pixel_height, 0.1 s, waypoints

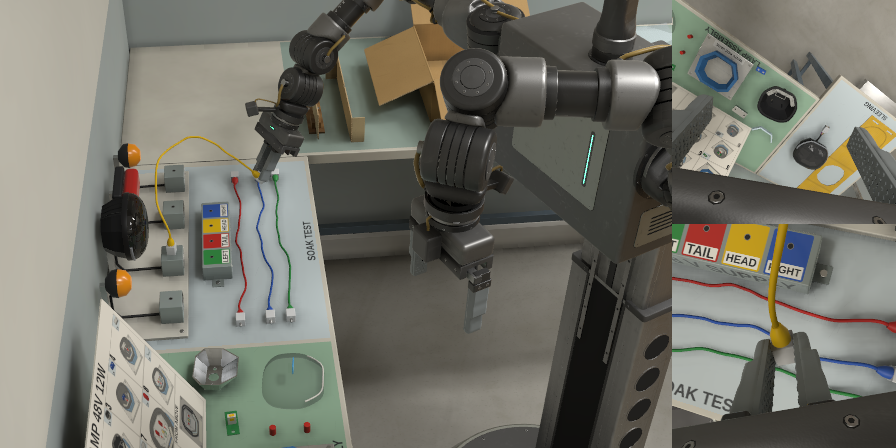R -150 1288 1811, -41 87 -26, -54 -1 84, 17. L 143 859 951, 0 100 0, 48 0 -87, 110. Base. Camera 1397, 1 62 79, 100 -1 0

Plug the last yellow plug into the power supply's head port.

R246183103476503538483 L444292538 B500500500
